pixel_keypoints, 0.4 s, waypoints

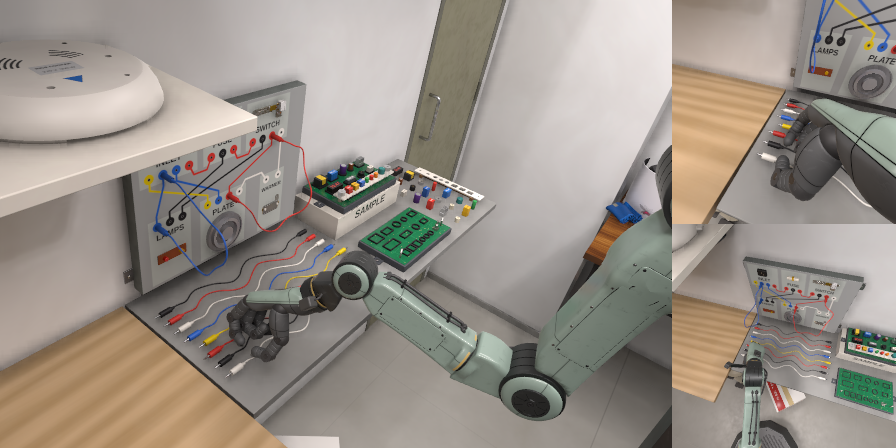R -167 239 969, -42 90 15, -78 -44 46, 8, tips 22 37 129, 24 77 130, 8 52 89, -14 48 79. Base. Camera 790, 13 -82 -55

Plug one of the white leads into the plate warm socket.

R435639493411724500399706500t500500500i499500500m500500500r500500500 B500500500
